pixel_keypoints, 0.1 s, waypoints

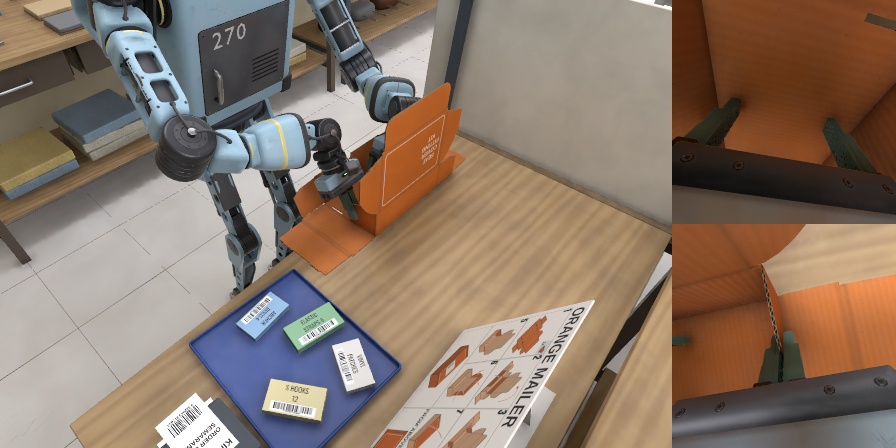R 45 -25 1079, 38 84 39, -68 53 -51, 2. L 129 -102 1178, -18 80 57, 72 50 -48, 100. Base. Camera 1582, 0 -69 -73

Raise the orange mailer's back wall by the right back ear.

R494427494513490495509494498 L554387497560464496526433496 B500500500
